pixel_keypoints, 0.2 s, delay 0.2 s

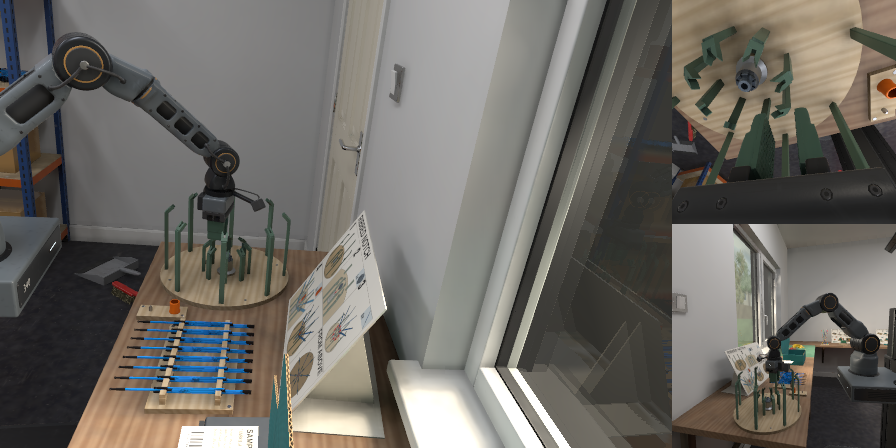R -290 20 1236, -14 91 39, -5 39 -92, 23. Base. Camera 664, 13 -91 -38

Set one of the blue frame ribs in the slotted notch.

R368453418369521422364533419 B500500500
